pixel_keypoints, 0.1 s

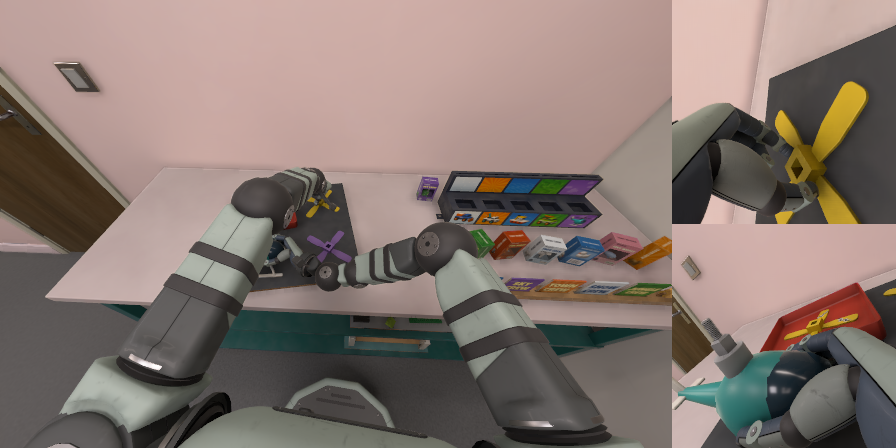R -197 75 620, -98 16 10, -6 -76 65, 66, tips 13 0 105, 17 77 106, 3 80 105, -11 76 103. L -59 -91 821, -29 50 82, -47 67 -58, 18, tips 13 -17 105, 12 -59 106, 5 -36 62, -9 -34 55. Base. Head 8 49. Camera 592, 0 -65 -76

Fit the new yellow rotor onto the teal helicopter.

R470529500426555508431523493t502530498i499482500m500490500r501496500 L491430503481465509484460497t500495500i501508500m500500500r500500499 B500500500
